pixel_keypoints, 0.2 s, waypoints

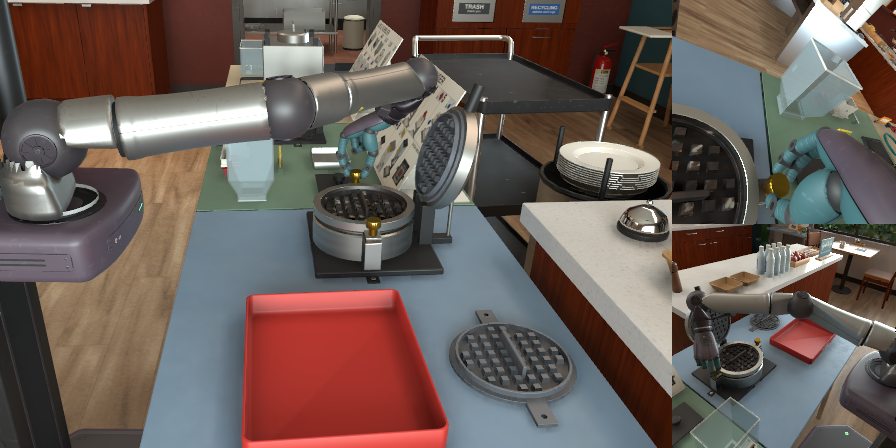R 45 -114 1310, -2 90 44, -90 -21 39, 20, tips 18 30 124, 24 66 126, 5 64 125, -10 43 56, -22 42 51. Base. Camera 581, 2 -90 -44

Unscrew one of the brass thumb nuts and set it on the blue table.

R522336500530422497511415502t500497500i499503500m500503500r500500500l501499500 B501500500
